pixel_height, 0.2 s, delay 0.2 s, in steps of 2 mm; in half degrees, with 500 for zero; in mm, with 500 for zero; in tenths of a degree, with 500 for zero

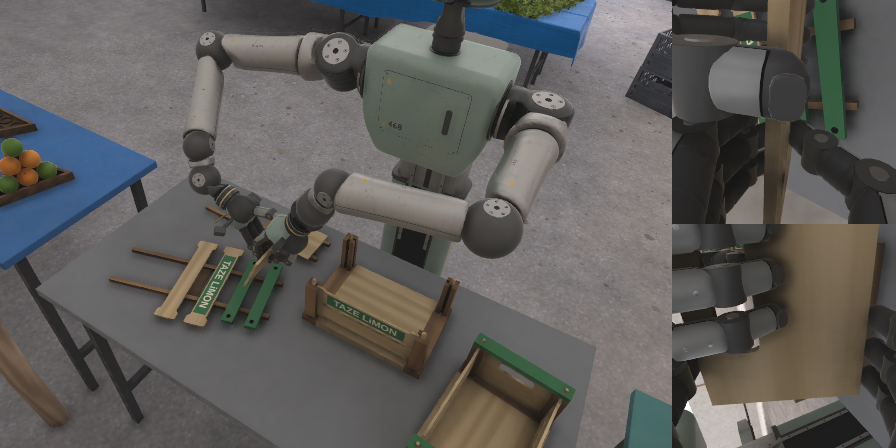R -87 843 816, 80 39 -46, -34 92 19, 108, tips 0 -66 145, 23 60 147, 0 60 147, -23 60 147. L -104 834 762, -44 87 24, 75 50 -43, 0, tips 0 10 144, 23 -7 147, 0 -7 147, -23 -7 146. Base. Camera 1827, 4 69 72, 100 -6 0

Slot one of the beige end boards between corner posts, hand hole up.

R278239492500500500514t500493500i500509500m500509500r500509500 L269252497500500500500t500475485i500516492m500517492r500514494 B500500500
